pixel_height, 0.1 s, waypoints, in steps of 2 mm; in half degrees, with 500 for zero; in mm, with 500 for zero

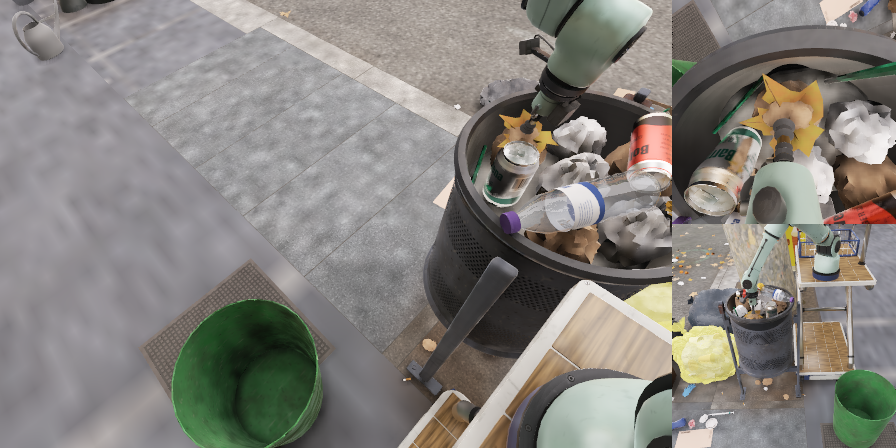R 318 470 503, -9 99 15, 84 0 55, 0. Camera 1368, -6 83 55, 100 7 0

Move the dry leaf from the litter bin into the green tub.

R524131445501500500500
